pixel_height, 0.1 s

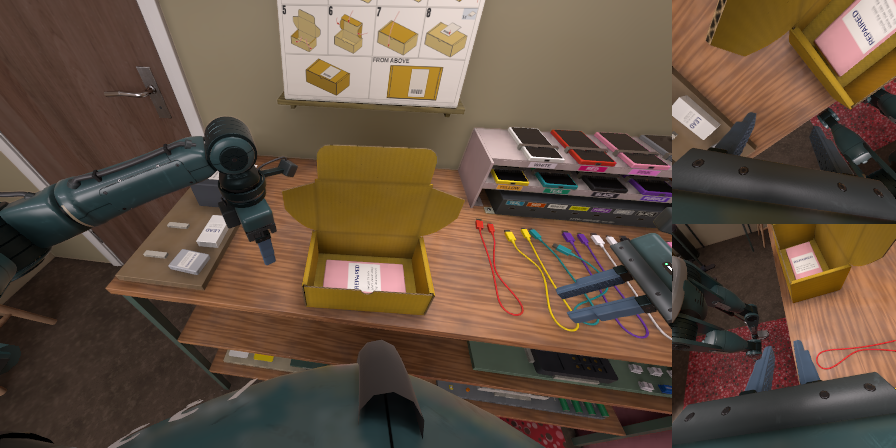R 350 360 196, -64 76 9, 13 -1 99, 28. L -144 391 341, -1 100 4, 50 4 -87, 76. Base. Head 8 45. Camera 519, 0 71 71, 100 0 0

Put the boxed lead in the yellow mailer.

R573302159 L248236128500483500500 B500500500 E501500
